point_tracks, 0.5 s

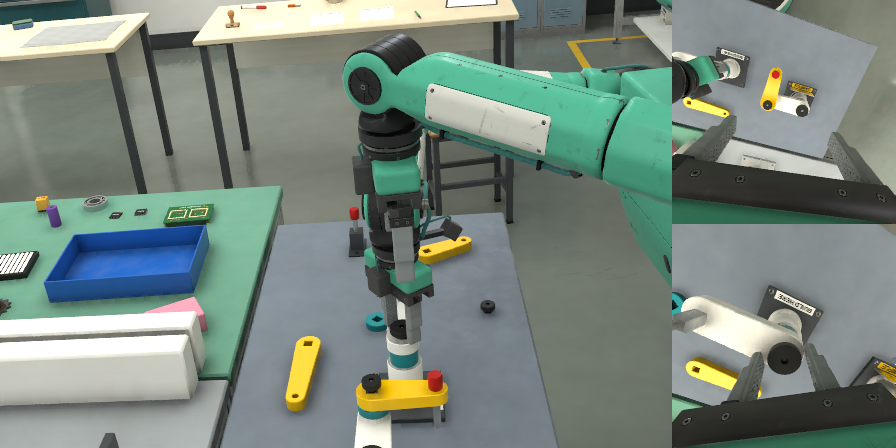R 101 156 1272, 10 88 47, 52 36 -77, 49. L 74 24 977, 10 88 47, 5 47 -88, 110. Base. Camera 888, -10 -88 -47
0: (396.0, 257.6, 1.216)
1: (388.2, 315.0, 1.299)
2: (414.7, 335.5, 1.246)
10: (390.8, 149.8, 0.920)
11: (404.6, 272.8, 0.920)
12: (392.1, 218.0, 1.034)
base: (0.000, 0.000, 0.000)

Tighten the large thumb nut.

0: (395.4, 257.6, 1.216)
1: (397.1, 321.8, 1.281)
2: (404.7, 328.2, 1.264)
10: (391.0, 149.6, 0.921)
11: (404.7, 272.6, 0.920)
12: (392.2, 218.0, 1.034)
